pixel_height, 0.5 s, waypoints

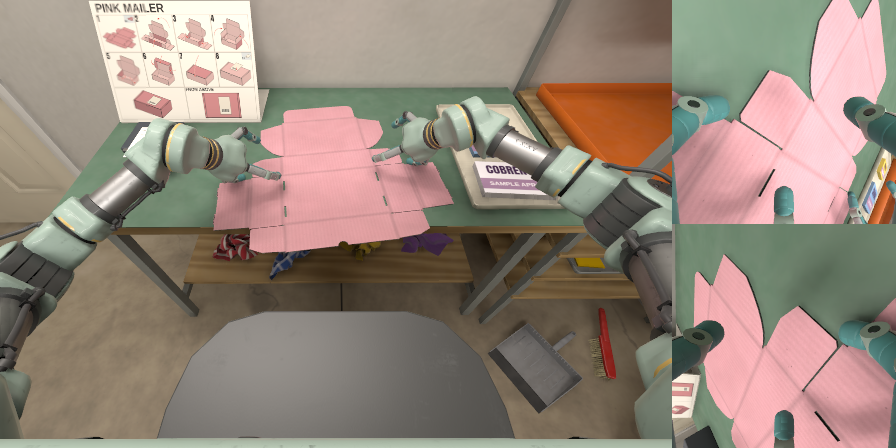R 149 481 615, -36 70 62, -4 65 -76, 98, tips 0 -58 147, 49 26 147, -50 29 147. L -190 482 553, 35 70 62, -5 -65 76, 98, tips 0 58 147, 49 -25 147, -50 -29 147. Base. Head 0 52. Camera 525, 0 79 61, 100 0 0

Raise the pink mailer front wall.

R403164042499500500506t500500500i505509499m499500500 L260170041499500499505t500500500i502490500m500500500 B500500500
